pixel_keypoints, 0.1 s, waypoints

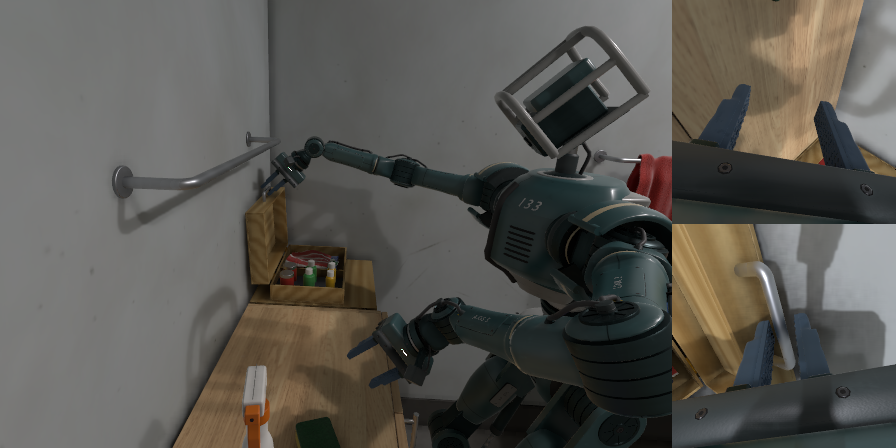R -226 -117 1280, -76 62 22, -65 -73 -19, 20. L 56 276 747, -69 55 47, -61 -79 4, 58. Base. Camera 585, 3 -95 -30

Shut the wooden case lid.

R458411500434451499428441501 L576674500 B500500500
